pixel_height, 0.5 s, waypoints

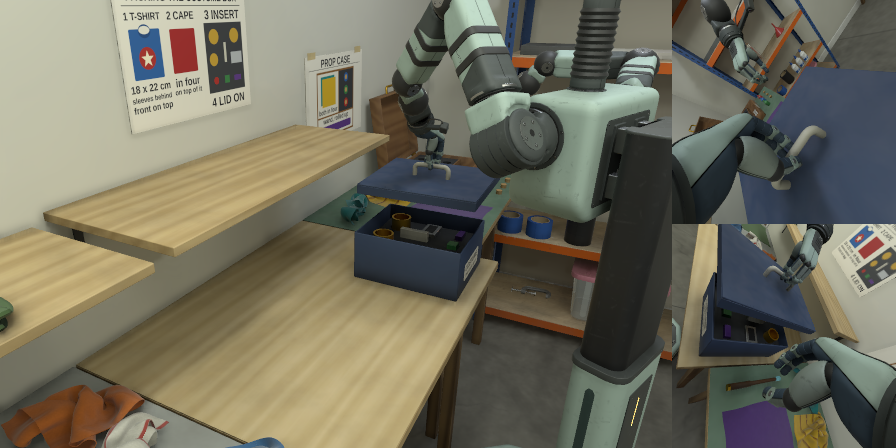R 453 381 1481, 0 100 0, -97 0 -24, 27, tips 13 19 104, 20 59 105, 6 59 105, -8 33 55. L 249 379 1296, 0 100 1, -61 1 -79, 6, tips 14 -28 104, 17 -48 105, 2 -46 104, -10 -44 102. Base. Camera 693, 0 39 92, 100 0 0

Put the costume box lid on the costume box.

R491146312500500500499t500500500i500500500m500500500r500500500 L426188244500500501494t497478491i499513494m501508496r500502499 B500500500
